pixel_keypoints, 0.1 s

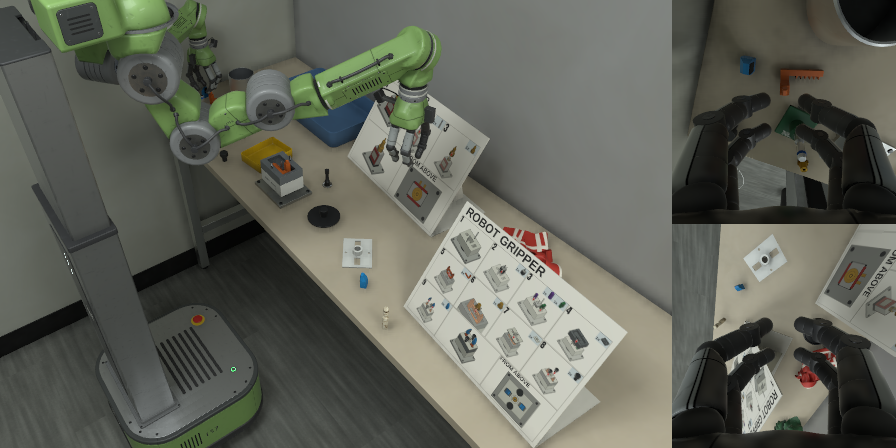R 159 -155 1356, 0 74 67, 56 -56 61, 21, tips 18 -18 147, 18 18 147, -18 18 147, -18 -18 147. L -442 -468 2065, 1 74 67, 89 30 -35, 27, tips 18 21 146, 18 -22 147, -18 -21 147, -18 21 146. Base. Camera 1124, -1 -74 -68

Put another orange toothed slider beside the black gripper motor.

R574326500564403498575388501i500500500m500499500r500500500 L364249503t500500500i500500500m500500500r500500500 B500500500
